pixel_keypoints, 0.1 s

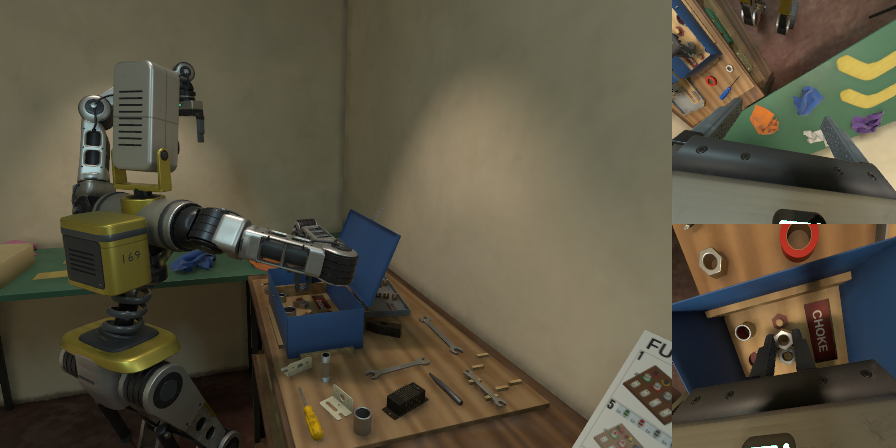R -108 201 1240, -9 89 45, 96 -4 27, 23. L -501 -289 1303, -2 98 22, -89 -12 44, 110. Base. Camera 549, 2 -98 -22

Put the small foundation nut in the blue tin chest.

R465552516460599518466598513 L349316500 B500500500
